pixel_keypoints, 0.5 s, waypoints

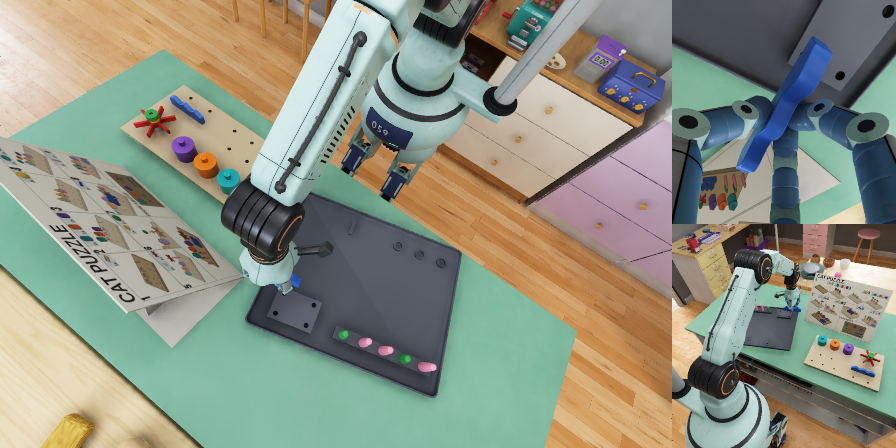R -122 97 580, -15 42 90, -36 82 -45, 8, tips 0 -18 146, 8 5 143, -6 5 145. Base. Camera 688, 14 -41 -90

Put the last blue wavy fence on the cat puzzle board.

R407440543417482533413493539t500512495i499493498m505488494 B499500500
